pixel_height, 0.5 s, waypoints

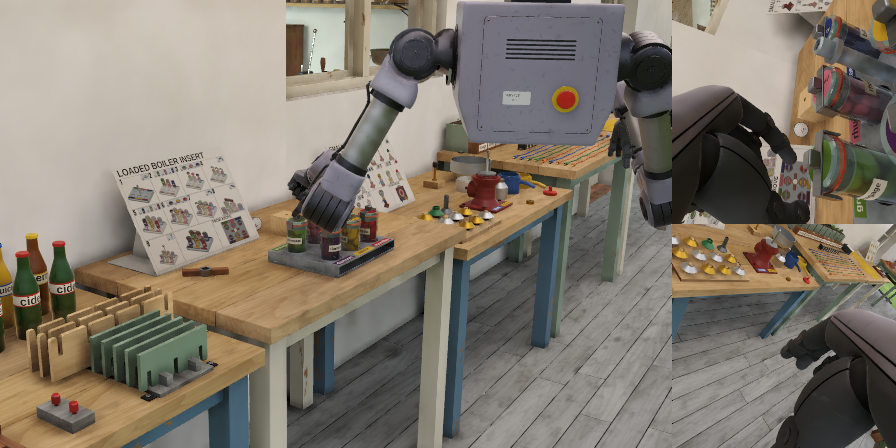R 741 392 2024, 0 100 6, 7 -6 100, 96, tips 15 -12 123, 26 105 124, 5 106 125, -16 106 122, -40 102 103. L -95 547 2055, -52 82 24, -8 24 -97, 19, tips 14 -23 124, 22 -69 125, 5 -44 74, -11 -40 66, -27 -38 59. Base. Camera 709, 0 28 96, 100 -2 0

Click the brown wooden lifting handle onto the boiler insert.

R620157317500500500500t500500500 L238239088491469458501t500501500i500501500m500500500r500500500l500500500
